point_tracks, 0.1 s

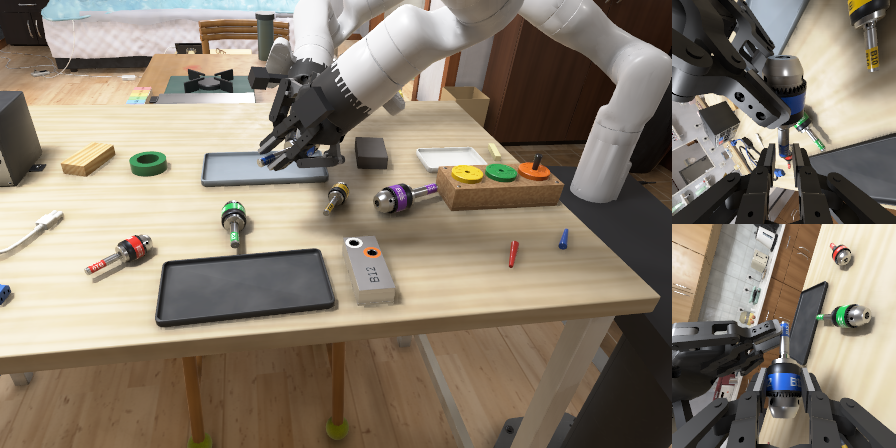R -53 -126 706, -7 80 -60, -38 53 76, 35. L -77 -100 642, -71 45 54, 52 86 -4, 19. Camera 413, 5 -83 -56
0: (307.5, 86.8, 0.778)
1: (305.6, 125.0, 0.685)
2: (293.4, 149.9, 0.727)
10: (341.9, 95.7, 0.577)
11: (285.4, 161.3, 0.641)
12: (270.7, 136.7, 0.643)

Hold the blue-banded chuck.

0: (307.8, 86.4, 0.777)
1: (301.9, 132.6, 0.698)
2: (297.4, 141.8, 0.713)
10: (341.2, 96.0, 0.577)
11: (286.2, 163.7, 0.641)
12: (268.9, 135.0, 0.643)
